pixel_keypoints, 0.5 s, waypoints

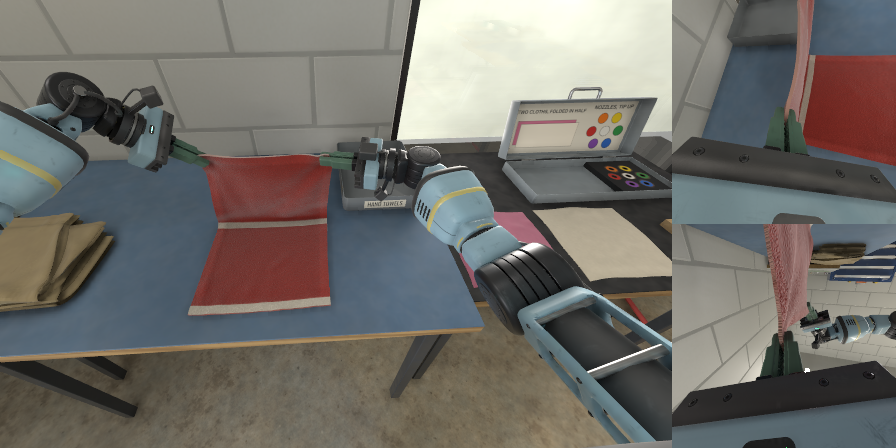R -23 -146 611, -98 -13 15, -19 85 -50, 4. L -288 -139 584, 59 23 77, 9 93 -35, 3. Base. Head -4 45. Camera 1337, 0 -71 -71

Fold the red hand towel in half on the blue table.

R542411494490396495487411491 L300367489365410496366401491 B500500500
